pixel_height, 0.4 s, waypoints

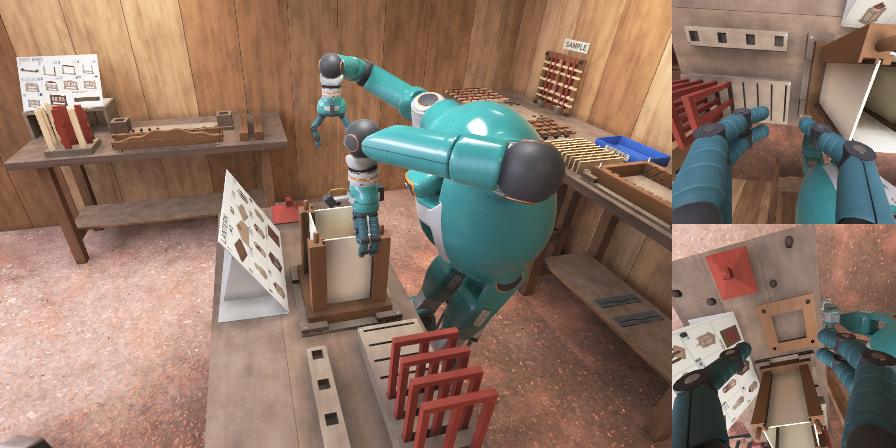R -15 475 1268, 0 100 -1, 100 0 5, 73, tips 0 -46 146, 12 45 146, -12 45 146. L 56 503 725, 3 100 -4, -22 5 98, 33, tips 0 25 145, 12 -24 147, -12 -24 146. Base. Camera 766, 0 53 85, 100 1 0

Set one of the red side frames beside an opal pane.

R331141292500500500501t500500499i500500500m500500500 L400294231503500502501t500500499i500500500m500500500 B500500500
